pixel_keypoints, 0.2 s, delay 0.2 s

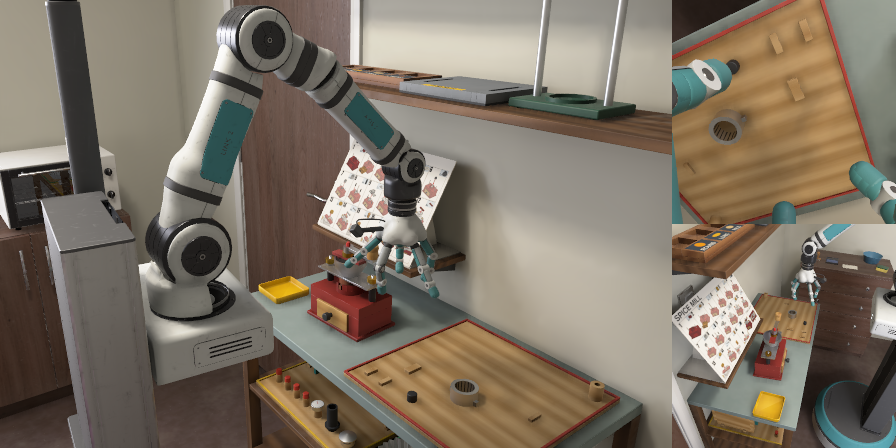R 138 116 1318, 1 94 33, 65 -26 71, 100, tips 0 -63 147, 113 -37 129, 33 45 147, -33 45 146, -109 -35 133. Camera 818, 0 -94 -34

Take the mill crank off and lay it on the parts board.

R549463556535546566560530544t500513500i500500500m489484500r511484500l496499496
